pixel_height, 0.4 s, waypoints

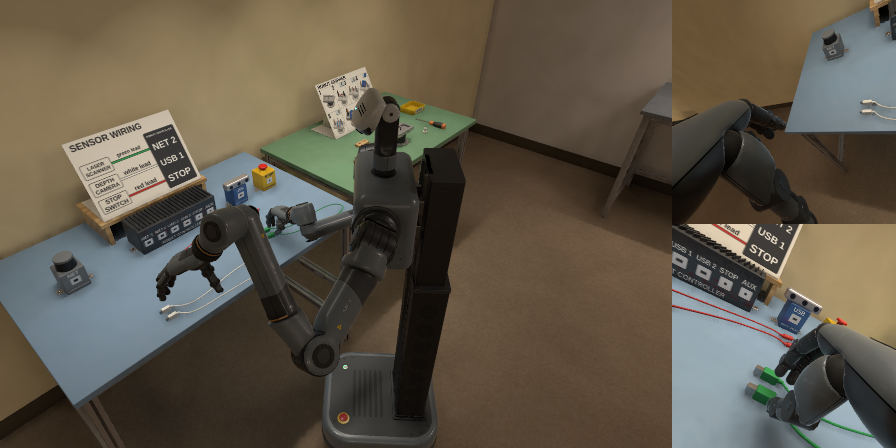R -237 1046 1367, -32 93 17, -52 -32 79, 26, tips 17 26 123, 25 68 124, 6 68 125, -13 40 66. L -333 749 753, 0 100 0, 100 0 -5, 96, tips 17 13 122, 29 -106 123, 6 -107 125, -18 -107 121. Base. Camera 1091, 0 60 80, 100 0 0

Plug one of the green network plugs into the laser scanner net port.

R272232020500501500501t500500500i500500500m500500499r500500499 L192286342 B500500500
